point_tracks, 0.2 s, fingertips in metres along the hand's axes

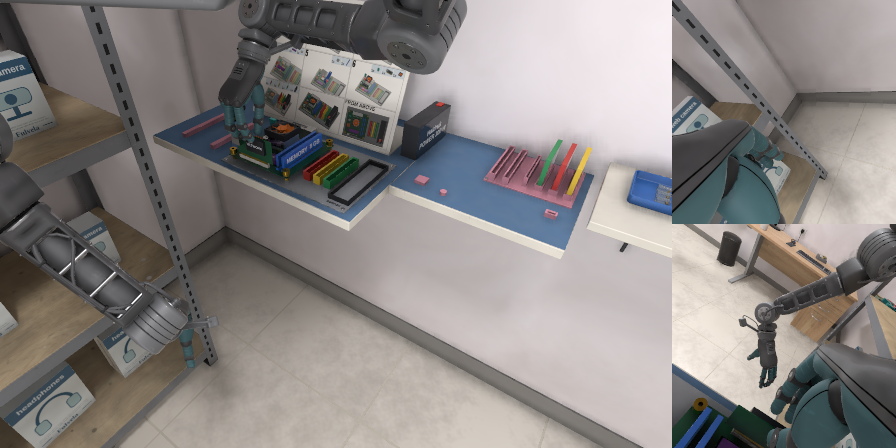R -173 -188 838, 6 75 65, -56 57 -60, 14, tips 15 32 124, 24 61 125, 5 61 124, -10 43 55. L -308 242 851, 0 77 63, 34 60 -72, 96, tips 15 12 123, 21 -106 124, 4 -106 125, -13 -107 122. Camera 1364, 0 -77 -64
0: (238.4, 73.1, 0.759)
1: (256.3, 127.7, 0.848)
2: (245.1, 134.8, 0.828)
3 thumb: (0.015, 0.032, 0.124)
4 index: (0.024, 0.061, 0.125)
5 middle: (0.005, 0.061, 0.124)
6 ring: (-0.010, 0.043, 0.055)
10: (173.0, 301.6, 0.775)
11: (189.6, 362.6, 0.809)
12: (185.2, 317.7, 0.893)
13 thumb: (0.015, 0.012, 0.123)
14 index: (0.021, -0.106, 0.124)
15 middle: (0.004, -0.106, 0.125)
16 ring: (-0.013, -0.107, 0.122)

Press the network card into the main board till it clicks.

0: (237.1, 64.9, 0.749)
1: (255.7, 120.9, 0.839)
2: (243.6, 128.3, 0.817)
4 index: (0.024, 0.062, 0.125)
5 middle: (0.006, 0.062, 0.125)
6 ring: (-0.010, 0.042, 0.060)
10: (173.0, 301.5, 0.775)
11: (189.6, 362.5, 0.809)
12: (185.2, 317.6, 0.893)
